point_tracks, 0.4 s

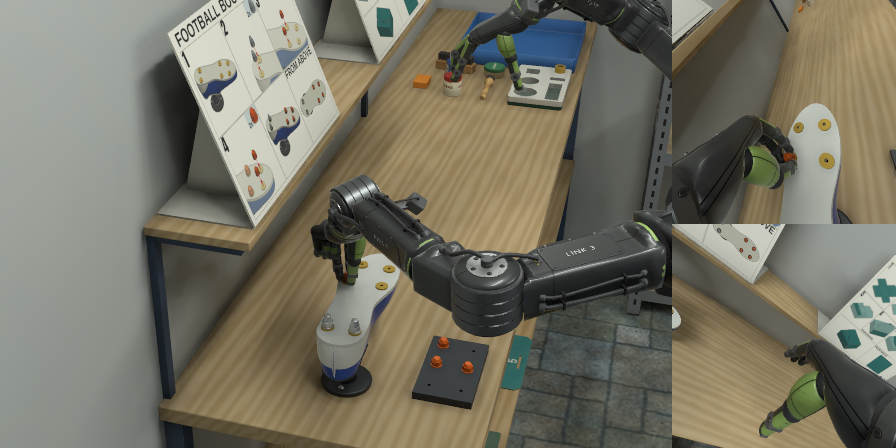R 273 -262 1898, 0 87 49, -92 -19 34, 96, tips 15 -12 123, 21 106 124, 4 106 125, -13 107 122, -28 104 102. L 18 84 1738, 0 87 50, 25 48 -84, 4, tips 20 -36 123, 24 -60 125, 5 -52 124, -10 -43 56, -22 -42 51. Base. Camera 1074, 0 -87 -49
0: (490.4, 14.4, 1.839)
1: (517.2, 83.2, 1.878)
2: (455.1, 74.0, 1.918)
3: (0.015, -0.012, 0.123)
4: (0.021, 0.106, 0.124)
5: (0.004, 0.106, 0.125)
6: (-0.013, 0.107, 0.122)
7: (-0.028, 0.104, 0.102)
10: (346.5, 210.3, 1.679)
11: (347.6, 277.4, 1.728)
12: (343.8, 269.8, 1.749)
13: (0.020, -0.036, 0.123)
14: (0.024, -0.060, 0.125)
15: (0.005, -0.052, 0.124)
16: (-0.010, -0.043, 0.056)
17: (-0.022, -0.042, 0.051)
base: (0.000, 0.000, 0.000)

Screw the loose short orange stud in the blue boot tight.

0: (490.4, 14.3, 1.840)
1: (517.2, 83.0, 1.879)
2: (455.1, 73.9, 1.919)
10: (348.6, 209.9, 1.681)
11: (348.3, 276.4, 1.731)
12: (348.9, 270.0, 1.749)
13: (0.011, -0.054, 0.116)
14: (0.021, -0.044, 0.120)
15: (0.005, -0.049, 0.122)
